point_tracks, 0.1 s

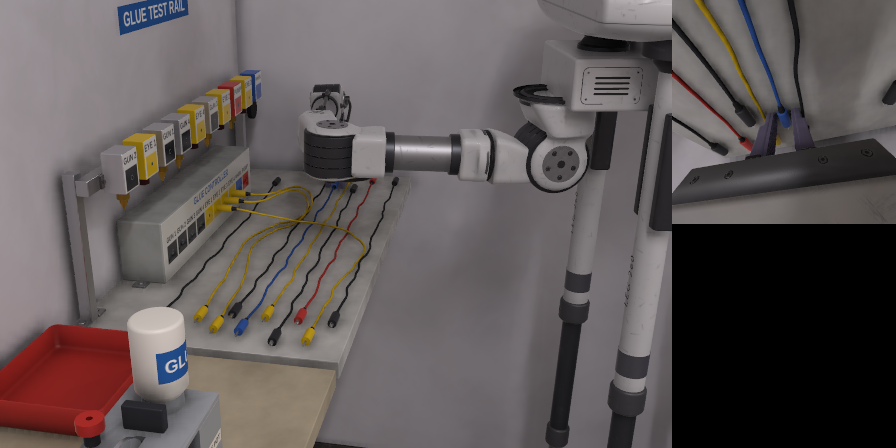R -1 -96 1811, 7 72 69, -98 -9 19, 21. Base. Camera 573, -1 -93 -36
0: (330.5, 138.7, 1.728)
1: (343.3, 181.4, 1.807)
2: (325.5, 180.0, 1.815)
base: (0.000, 0.000, 0.000)

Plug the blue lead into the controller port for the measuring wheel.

0: (330.5, 139.0, 1.728)
1: (338.7, 181.4, 1.809)
2: (330.0, 180.7, 1.813)
